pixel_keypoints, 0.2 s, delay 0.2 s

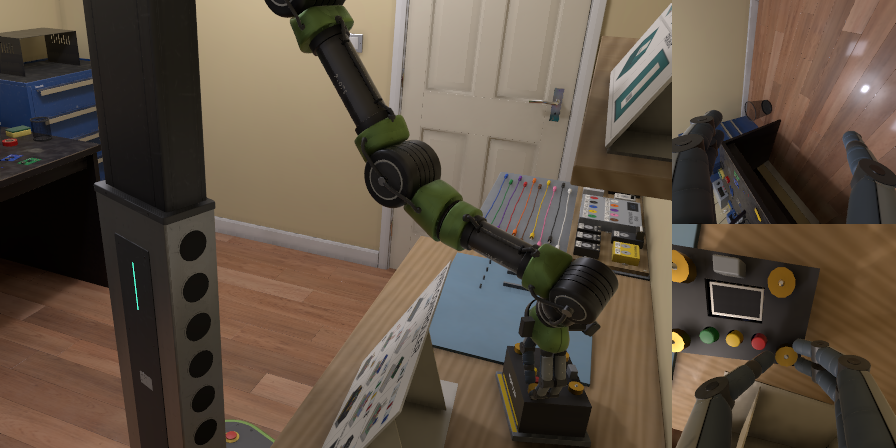R 340 271 1052, -3 91 41, 16 41 -90, 20, tips 0 -19 145, 12 18 147, -12 19 147. L -636 -128 1951, 2 40 92, -14 91 -39, 126, tips 0 75 145, 12 -74 147, -12 -74 147. Base. Camera 1620, 3 -91 -41

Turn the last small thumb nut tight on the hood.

R709650502696733494699744510t500505498i500496499m500495498 L286411500293469500305408500 B500500500
